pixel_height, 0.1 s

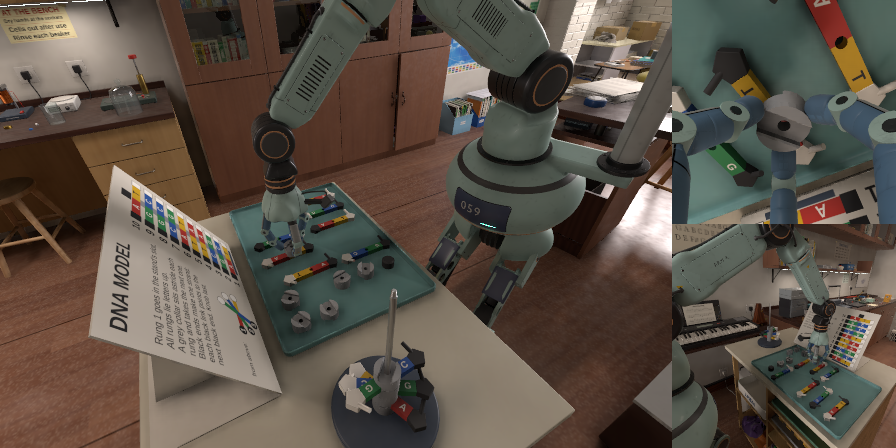R -123 466 554, 0 100 0, -56 0 -83, 31, tips 0 -23 147, 21 12 147, -21 12 146. Base. Camera 520, -3 60 80, 100 5 0

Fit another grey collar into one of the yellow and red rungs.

R286243047500496501485t500504499i494497498m505497498 B500500500
